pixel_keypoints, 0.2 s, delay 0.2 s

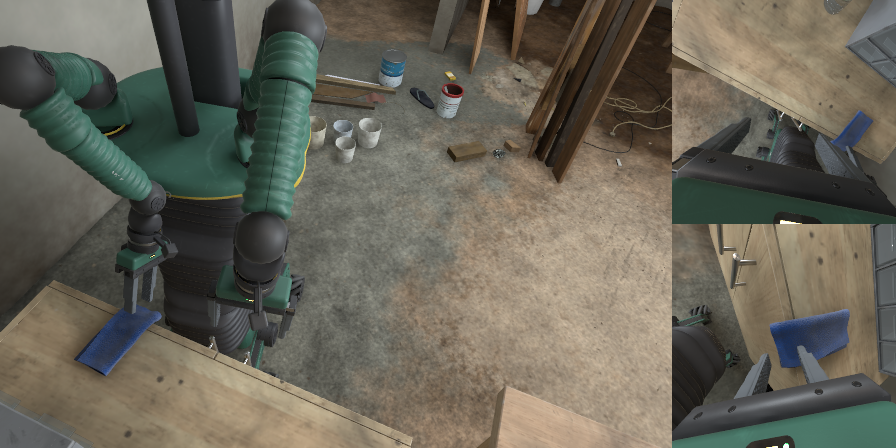R -453 177 1035, -24 89 39, -30 31 -90, 46. L -155 179 808, -21 62 76, -97 -20 -10, 110. Base. Camera 1807, 7 -64 -77

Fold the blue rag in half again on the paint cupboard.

R304534479309595477291611486 L418597500 B500500500
